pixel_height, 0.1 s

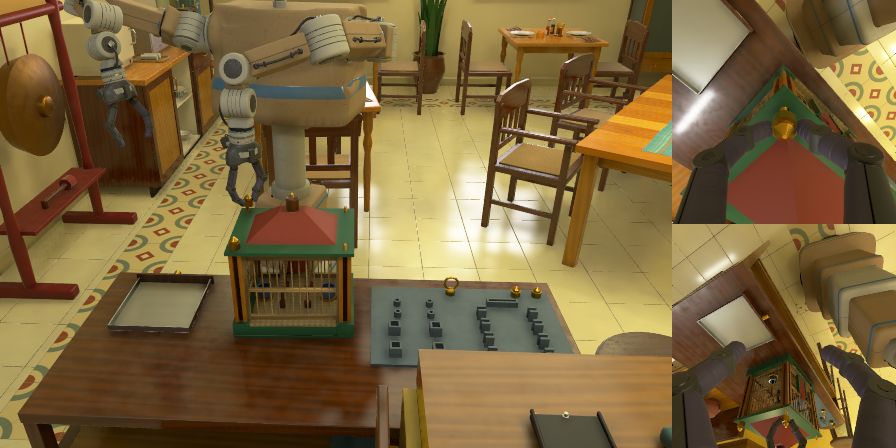R -537 495 1437, 20 97 -14, 56 0 83, 69, tips 0 -43 146, 0 42 147. L -219 586 1246, 1 100 0, 71 0 70, 18, tips 0 18 145, 0 -16 146. Base. Camera 854, 0 47 88, 100 1 0

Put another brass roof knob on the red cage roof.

R133136359500500500501t500500500i500500500 L246198264500500500485t500487495i500518492 B500500500
